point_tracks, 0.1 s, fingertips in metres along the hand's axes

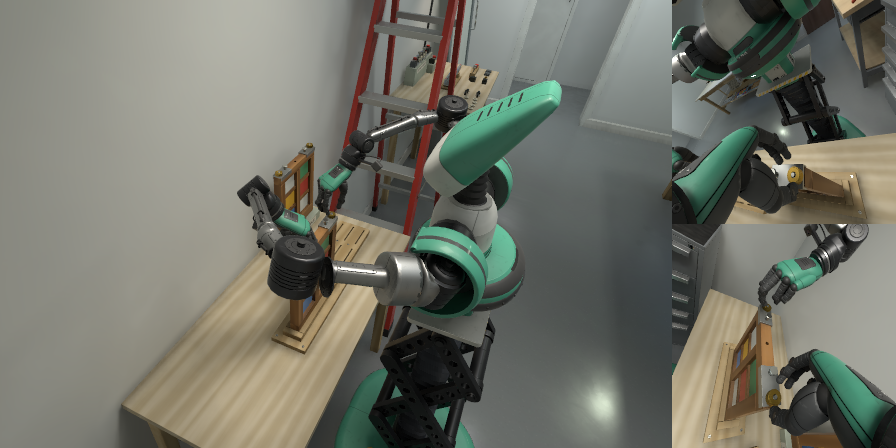R -11 -51 1349, -5 78 62, -81 32 -48, 32, tips 15 23 125, 24 70 126, 6 70 125, -10 41 66, -21 40 59. L -108 79 1179, -6 77 63, -100 0 -9, 33, tips 15 -23 124, 23 -71 126, 6 -71 125, -10 -41 66, -22 -39 60. Base. Camera 1158, 5 -78 -62
0: (333.6, 173.9, 1.274)
1: (338.3, 204.2, 1.361)
2: (324.7, 209.2, 1.336)
3 thumb: (0.015, 0.023, 0.125)
4 index: (0.024, 0.070, 0.126)
5 middle: (0.006, 0.070, 0.125)
6 ring: (-0.010, 0.041, 0.066)
7 little: (-0.021, 0.040, 0.059)
10: (295.5, 217.6, 1.103)
11: (285.9, 252.0, 1.177)
12: (305.3, 251.8, 1.182)
13 thumb: (0.015, -0.023, 0.124)
14 index: (0.023, -0.071, 0.126)
15 middle: (0.006, -0.071, 0.125)
16 ring: (-0.010, -0.041, 0.066)
17 little: (-0.022, -0.039, 0.060)
base: (0.000, 0.000, 0.000)

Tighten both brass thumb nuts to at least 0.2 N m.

0: (333.3, 173.7, 1.275)
1: (335.6, 202.6, 1.367)
2: (326.9, 210.5, 1.332)
10: (295.5, 217.6, 1.104)
11: (285.9, 252.0, 1.177)
12: (305.2, 251.8, 1.182)
16 ring: (-0.010, -0.040, 0.065)
17 little: (-0.021, -0.039, 0.060)
